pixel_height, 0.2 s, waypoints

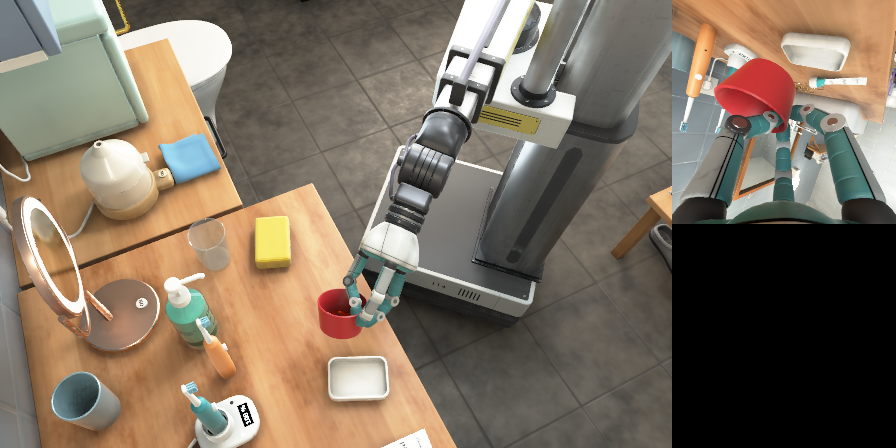R 37 775 315, -40 46 -79, 84 -15 -52, 6, tips 0 -7 145, 12 7 147, -12 6 147. Camera 901, 0 85 53, 100 0 0

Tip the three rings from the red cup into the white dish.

R367327153479506491494t500510494i495492496m505494497
